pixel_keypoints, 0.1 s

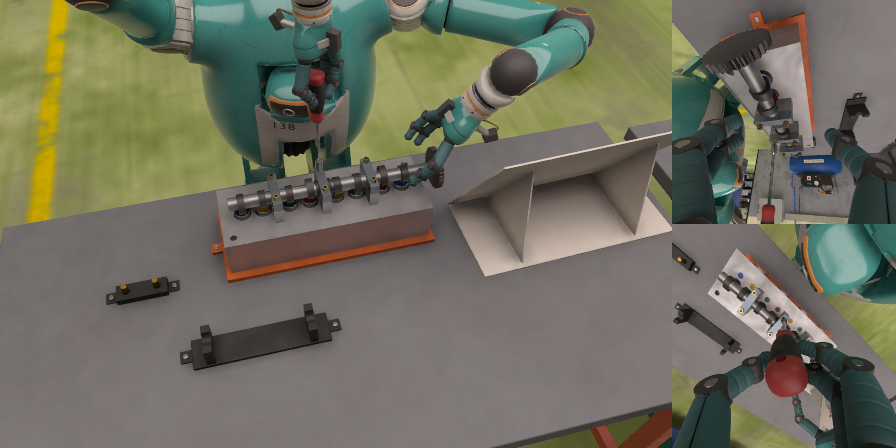R -30 -220 1003, 3 63 78, 52 -67 52, 19, tips 0 -19 144, 12 22 146, -12 13 145. L 147 -123 1082, -56 49 67, -6 78 -62, 90, tips 0 54 146, 12 -53 147, -12 -53 147. Base. Camera 991, -1 -62 -78

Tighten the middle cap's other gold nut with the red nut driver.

R477212500478311504484299496t500522490i500473488m500492497 L624339500579433498578366502t500500500i500500501m500500501 B500500500
